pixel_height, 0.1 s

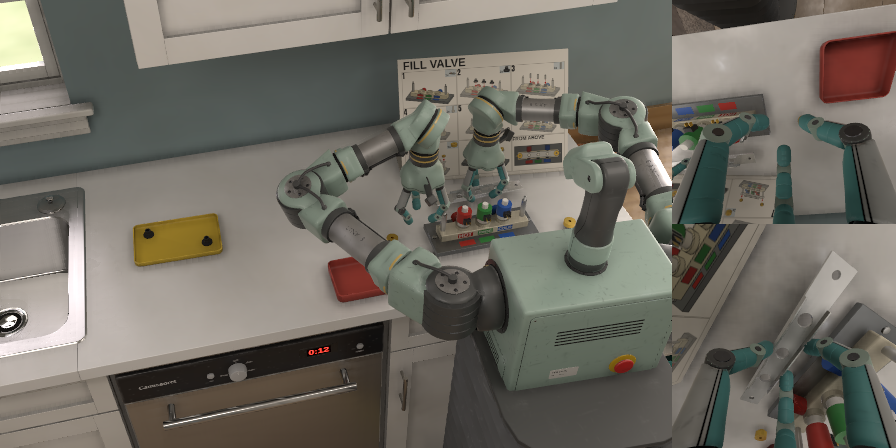R 320 1268 1449, 1 100 -1, 23 -1 -97, 40, tips 0 -22 147, 25 18 147, -25 18 148. L 159 1179 1273, 0 100 0, -80 0 -60, 40, tips 0 28 146, 24 -14 147, -24 -14 147. Base. Camera 1312, -1 69 73, 100 2 0

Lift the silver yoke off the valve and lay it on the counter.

R478191035501500500485t500526486i504484498m496485497 L418212134500500500499t500500500i500501500m500500500 B500500500
